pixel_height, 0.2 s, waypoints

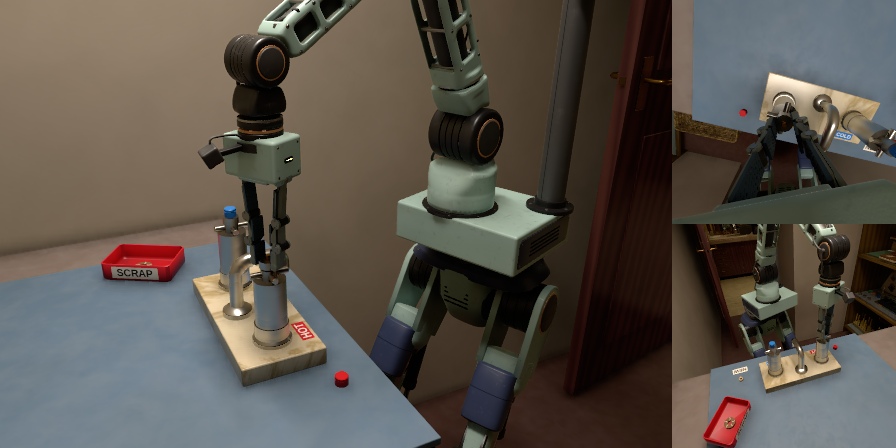R -105 382 806, 0 100 0, -83 0 56, 27. Base. Camera 581, 0 39 92, 100 0 0

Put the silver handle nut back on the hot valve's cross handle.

R267252197500500499512 B500500500
